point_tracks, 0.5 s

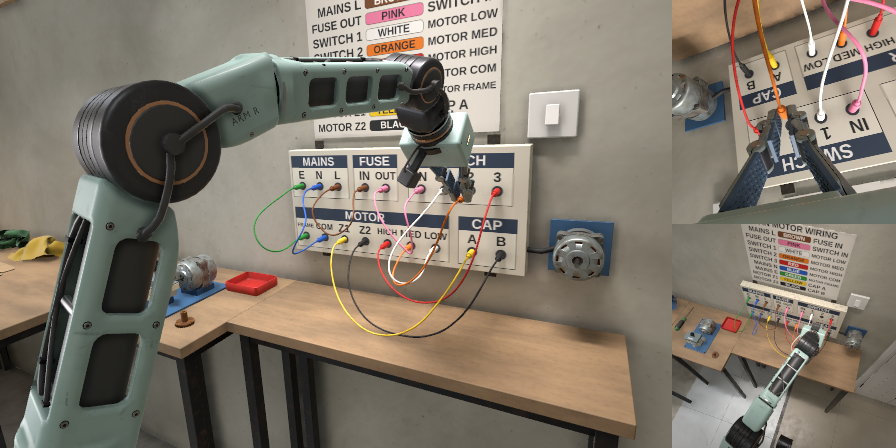R 226 -60 774, 46 46 76, -83 -9 55, 11. Base. Camera 412, -6 -97 -23
0: (441.8, 151.6, 0.682)
1: (467.9, 190.6, 0.766)
2: (451.2, 189.8, 0.782)
base: (0.000, 0.000, 0.000)

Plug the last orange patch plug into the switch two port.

0: (447.1, 148.0, 0.689)
1: (467.6, 186.1, 0.778)
2: (456.4, 185.8, 0.789)
